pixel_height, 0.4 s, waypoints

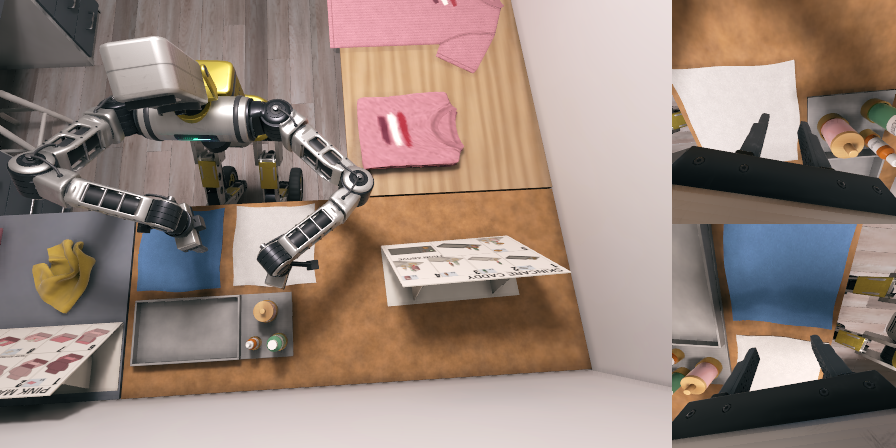R -367 954 211, 0 100 0, -35 0 94, 72. L -129 998 120, 0 100 0, -26 0 -97, 41. Base. Camera 1123, 1 97 25, 100 -1 0

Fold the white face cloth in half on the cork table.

R230242067499531499477 L305243062501468500507 B500500500
